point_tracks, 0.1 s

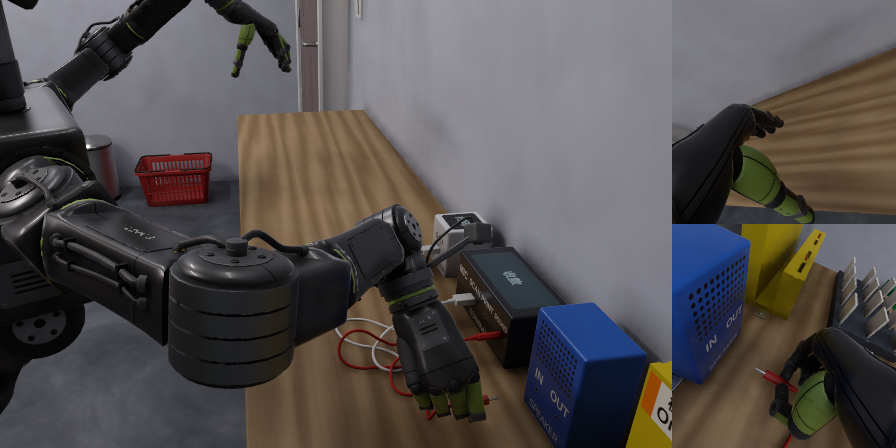R 154 218 669, 31 84 45, 17 42 -89, 0, tips 19 35 106, 19 54 108, 7 45 62, -10 43 56, -22 42 50. L -157 -327 1207, 0 90 43, -85 22 -47, 96, tips 15 12 123, 21 -106 124, 4 -106 125, -13 -107 122, -28 -104 102. Base. Camera 512, 0 -90 -43
0: (443.1, 332.0, 0.616)
1: (463.4, 403.2, 0.678)
2: (469.8, 415.3, 0.660)
3: (0.019, 0.035, 0.106)
4: (0.019, 0.054, 0.108)
5: (0.007, 0.045, 0.062)
6: (-0.010, 0.043, 0.056)
7: (-0.022, 0.042, 0.050)
10: (257.3, 7.5, 1.156)
11: (234.8, 70.8, 1.180)
12: (285.2, 65.5, 1.235)
13: (0.015, 0.012, 0.123)
14: (0.021, -0.106, 0.124)
15: (0.004, -0.106, 0.125)
16: (-0.013, -0.107, 0.122)
17: (-0.028, -0.104, 0.102)
base: (0.000, 0.000, 0.000)

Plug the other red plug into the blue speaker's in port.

0: (454.0, 328.6, 0.619)
1: (473.3, 399.8, 0.682)
2: (479.8, 411.7, 0.664)
3: (0.019, 0.041, 0.103)
4: (0.020, 0.047, 0.104)
5: (0.007, 0.044, 0.063)
6: (-0.011, 0.043, 0.055)
7: (-0.021, 0.041, 0.051)
